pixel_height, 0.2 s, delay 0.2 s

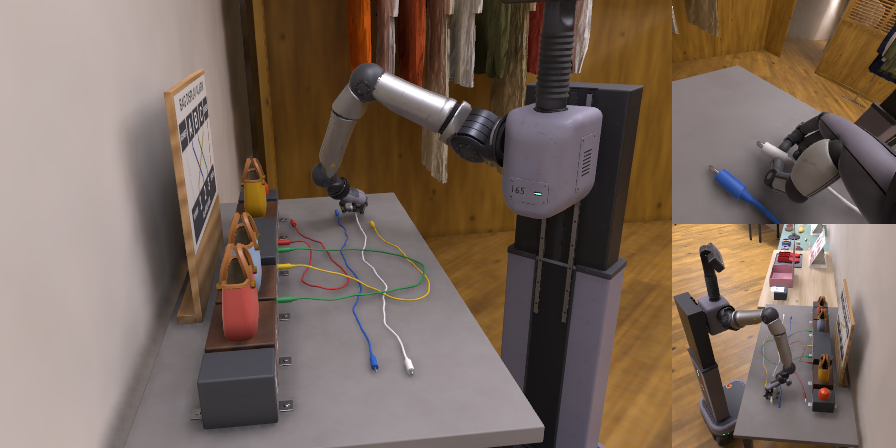R 31 549 1578, -9 87 48, 98 0 18, 3, tips 15 27 91, 15 47 92, 6 36 57, -8 35 50. Base. Camera 562, -1 35 94, 100 4 0

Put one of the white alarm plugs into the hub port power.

R353203037500500500497t500503499i501498498m500500500r500500500 B500500500
